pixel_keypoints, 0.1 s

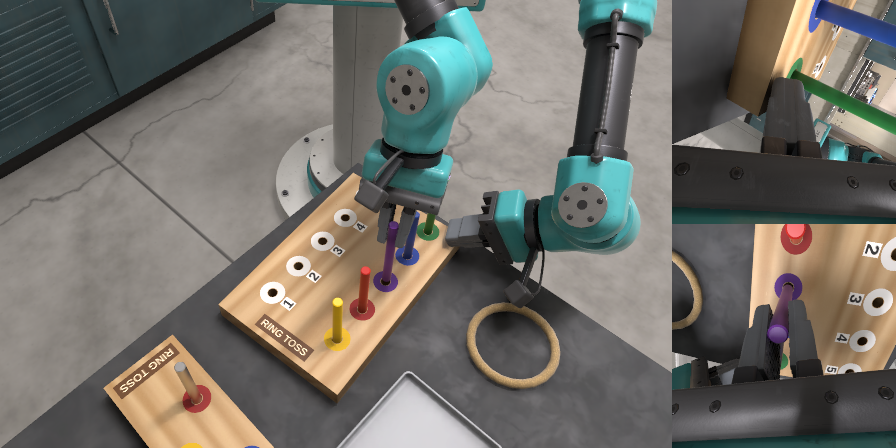R 72 7 695, -12 83 55, -94 -26 20, 11. L 173 12 804, -83 9 55, -47 -65 -60, 0. Camera 691, 0 -61 -80

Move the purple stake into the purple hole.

R576374500565510501549503498 L703503507615507505621523508
